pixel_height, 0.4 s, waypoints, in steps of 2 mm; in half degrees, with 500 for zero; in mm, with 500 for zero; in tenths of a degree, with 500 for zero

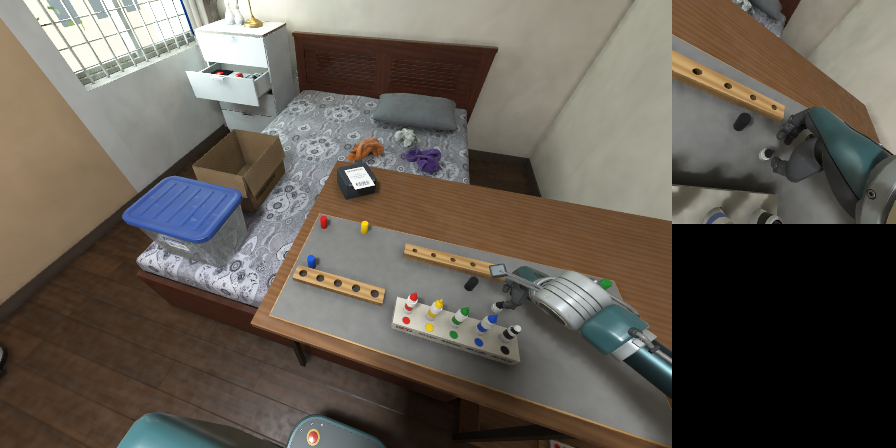R 419 584 273, 0 100 -1, 53 0 85, 28, tips 15 25 124, 24 68 125, 6 68 125, -10 40 66, -21 39 60. Base. Camera 1446, 0 75 66, 100 0 0

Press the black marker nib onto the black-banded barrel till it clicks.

R506299426500500500501t500500501i500500500m500500501r500499499l500500500 B500500500
